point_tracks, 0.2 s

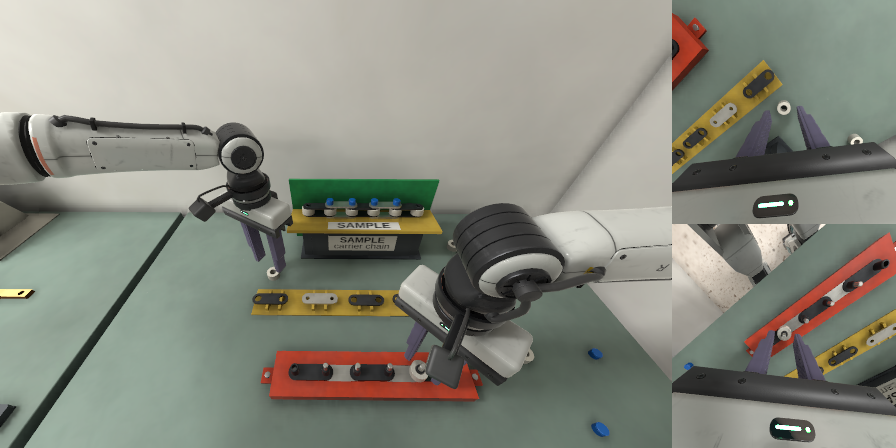R 137 212 380, 0 74 68, -70 -48 53, 36. L -145 78 545, 0 74 68, -86 -34 37, 48. Base. Camera 484, 0 -74 -68
0: (448.8, 325.6, 0.299)
1: (441.4, 376.0, 0.365)
2: (408.9, 347.6, 0.395)
10: (257.2, 217.5, 0.463)
11: (257.2, 252.6, 0.557)
12: (280.9, 264.9, 0.532)
base: (0.000, 0.000, 0.000)

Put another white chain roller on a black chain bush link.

0: (465.8, 318.7, 0.293)
1: (459.3, 374.6, 0.357)
2: (418.0, 340.0, 0.393)
10: (257.3, 217.5, 0.463)
11: (257.2, 252.6, 0.557)
12: (281.0, 264.9, 0.532)
